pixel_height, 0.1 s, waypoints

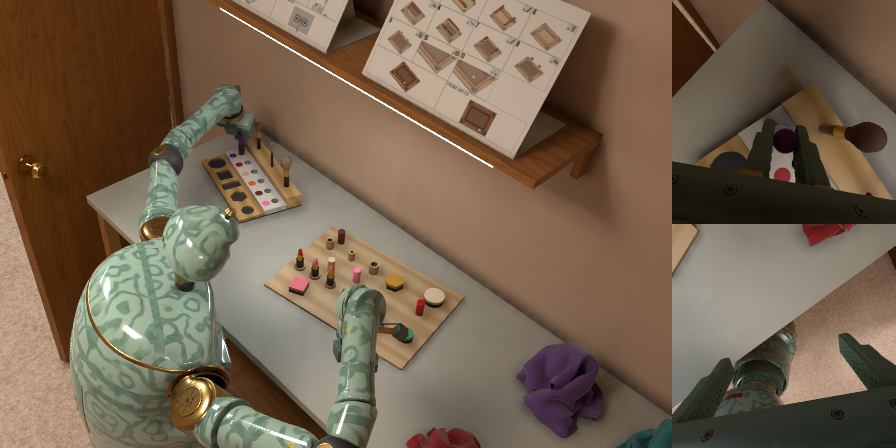R 100 1215 906, 0 100 0, 33 0 -94, 110. L -229 1323 1895, 13 91 40, 95 1 -31, 20. Base. Camera 1413, 3 66 75, 100 -5 0

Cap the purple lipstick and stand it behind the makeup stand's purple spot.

R353375198500500500500 L240136088500501500480 B500500500
